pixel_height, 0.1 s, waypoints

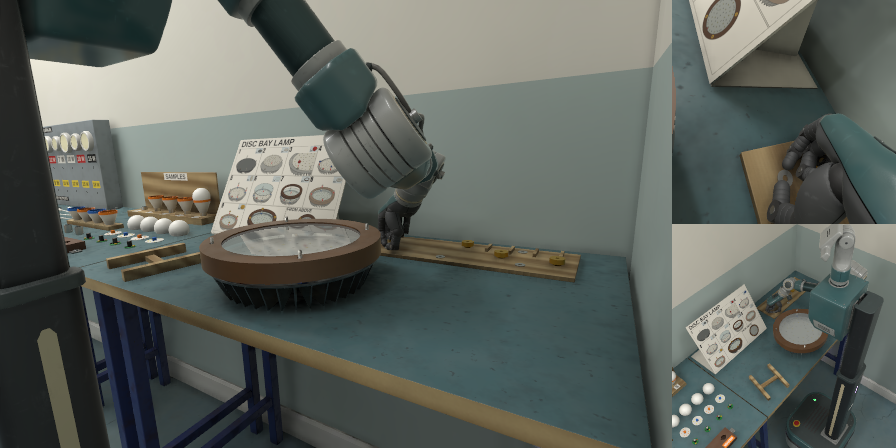R 105 245 853, -10 99 -2, -20 0 98, 4, tips 17 32 106, 18 60 108, 6 43 74, -10 40 66, -21 39 59. Base. Camera 249, -1 21 98, 100 5 0

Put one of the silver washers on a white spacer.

R387250001500500500498t501501499i500498499m500500499r500500499l500500501 B500500500
